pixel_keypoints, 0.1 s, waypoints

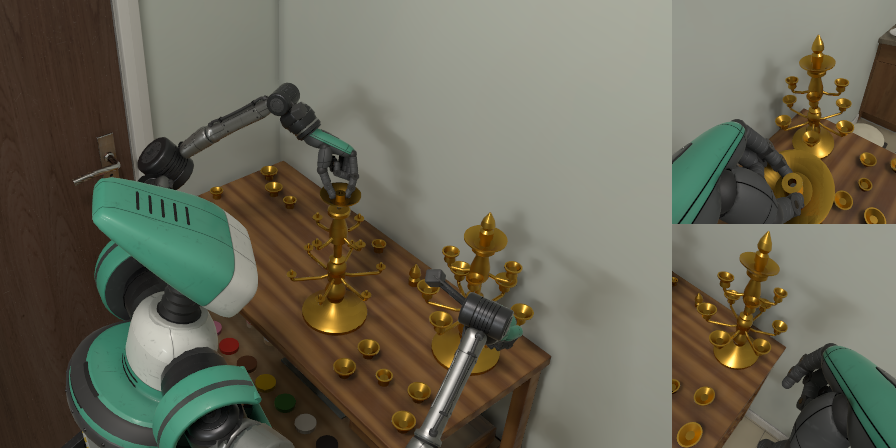R 232 206 1435, -22 66 72, 65 -45 61, 38, tips 15 11 125, 15 83 125, 6 44 74, -10 40 66, -21 39 60. L 8 -66 1736, 5 99 12, -99 7 -15, 7, tips 17 -32 124, 17 -62 125, 7 -45 63, -10 -43 56, -22 -42 51. Base. Camera 1336, 4 -79 -61

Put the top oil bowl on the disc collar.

R659618499626691501642667498t500500500i500500500m501500500r500500500l500499500 L500367502499454502507453502t502479493i502521492m500500500r500500500l500500500 B500500500
